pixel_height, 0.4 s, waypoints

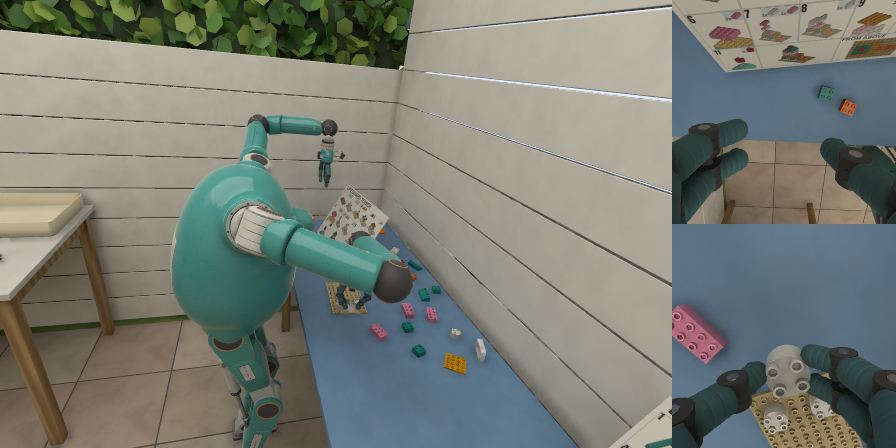R 122 724 931, 0 100 1, -99 0 15, 23, tips 0 -19 145, 12 20 146, -12 21 147. L -5 493 1499, 0 100 0, 24 0 -97, 50, tips 0 34 146, 12 -33 147, -12 -33 147. Base. Camera 827, 4 42 90, 100 -9 0

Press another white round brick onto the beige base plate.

R351302107500504500485t500514495i500491497m500488497 L324180334500500500501t500499500i500500500m500500500 B500500500
